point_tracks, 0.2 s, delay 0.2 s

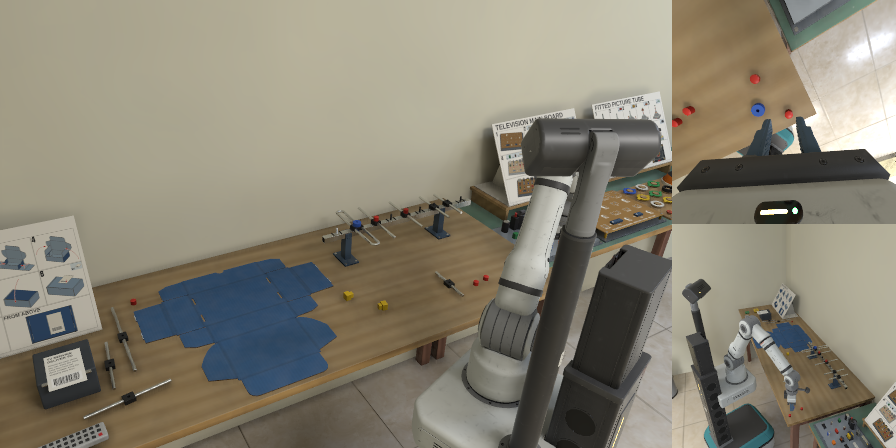R 640 97 1719, -3 87 50, 100 -2 9, 34. Base. Camera 1003, 2 -87 -49
0: (561.8, 220.5, 1.660)
1: (544.0, 256.3, 1.717)
2: (561.7, 255.8, 1.722)
base: (0.000, 0.000, 0.000)

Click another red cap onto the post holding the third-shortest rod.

0: (563.3, 230.6, 1.671)
1: (545.8, 266.0, 1.728)
2: (563.4, 265.4, 1.733)
